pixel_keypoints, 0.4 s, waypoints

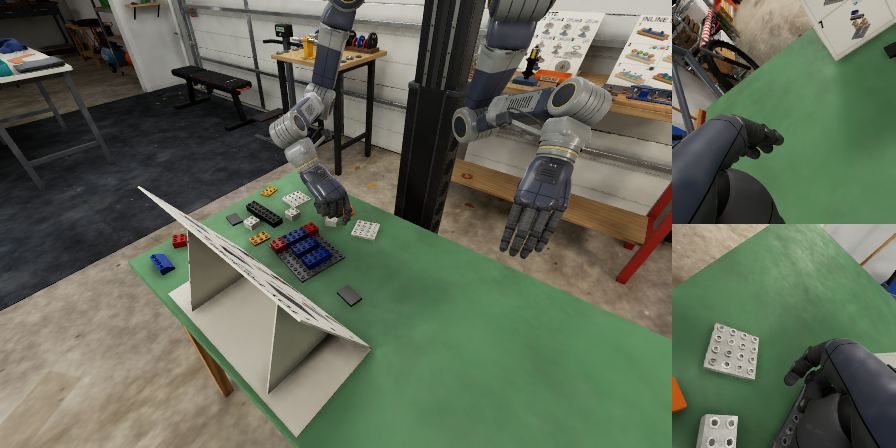R -9 -21 820, 2 77 63, 77 39 -51, 46, tips 15 4 124, 15 86 122, 6 43 74, -10 40 66, -21 39 59. L 341 10 605, 2 78 63, 56 -53 63, 96, tips 15 12 123, 21 -106 124, 4 -106 125, -13 -107 122, -28 -104 102. Base. Camera 563, -2 -77 -63

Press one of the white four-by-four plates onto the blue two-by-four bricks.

R525433520514488508534496529t500509492i500495493m500500500l499500500 L700425499 B500500500
